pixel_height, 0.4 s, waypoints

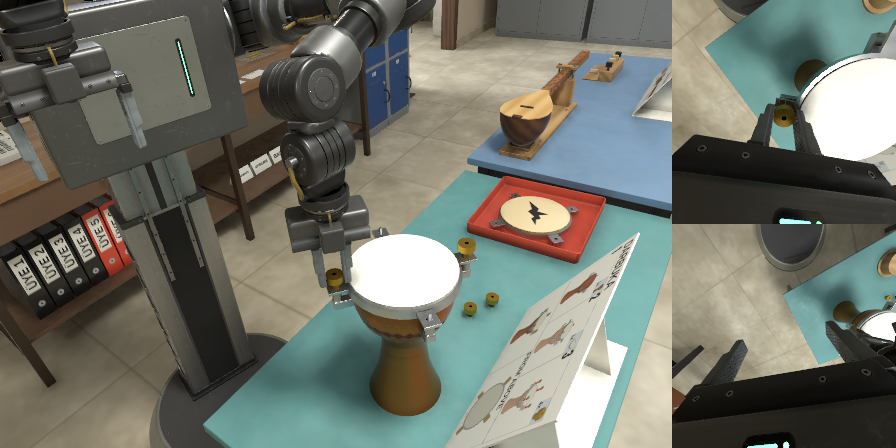R -331 235 539, 0 100 0, 80 0 60, 110. L -49 472 547, 0 100 0, 98 0 19, 27. Base. Camera 780, -6 57 82, 100 10 0

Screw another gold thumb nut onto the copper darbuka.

R090152545 L334274308500586500494 B500500500
